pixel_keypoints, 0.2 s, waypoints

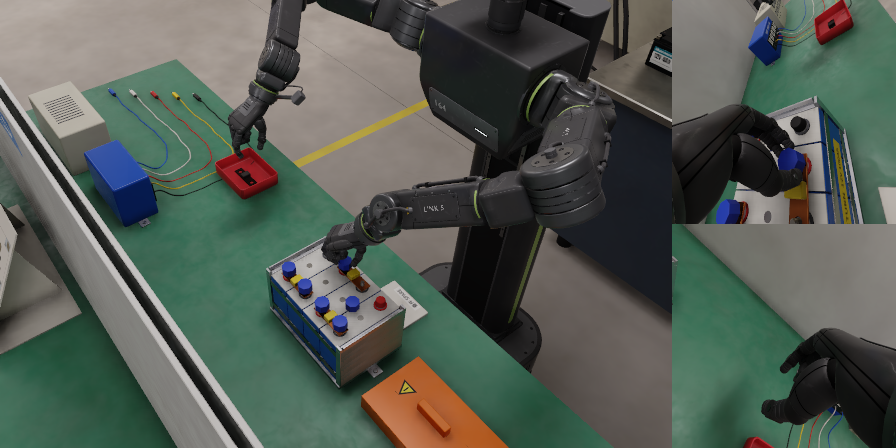R -186 -161 1350, 0 71 71, -79 43 -43, 22, tips 12 15 105, 13 63 105, 5 36 62, -8 34 55, -18 33 50. L 19 69 1209, 1 72 70, 92 26 -29, 20, tips 12 -23 104, 19 -56 105, 4 -56 105, -9 -36 47, -18 -35 43. Base. Camera 1055, 0 -71 -71

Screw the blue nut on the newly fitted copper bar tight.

R408319500423382502405395499t500500500i500500501m500500500l501500499 L508486498512557499502547499t502486496i500506499m500507497r500501501l501501500 B500500500
